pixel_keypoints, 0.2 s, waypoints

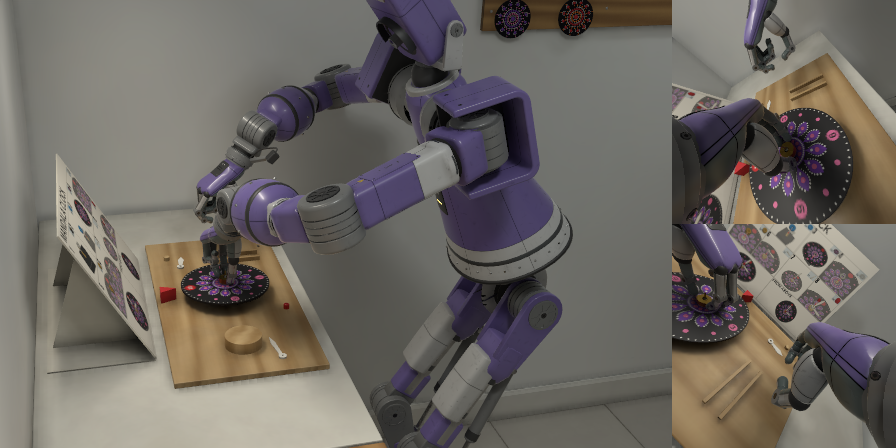R -261 -4 2067, -3 91 40, -86 19 -47, 13, tips 17 27 106, 17 67 108, 6 44 74, -10 40 66. L -225 103 1897, -2 92 39, 52 34 -78, 25, tips 16 -27 124, 24 -67 125, 7 -67 125, -10 -41 63. Base. Camera 921, 3 -92 -40

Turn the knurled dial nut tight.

R381421500390493501374498499t500500500i500500500m500500501r500500501 L388494500399581502381569499t499500500i500500500m500500500r500500503 B500500500
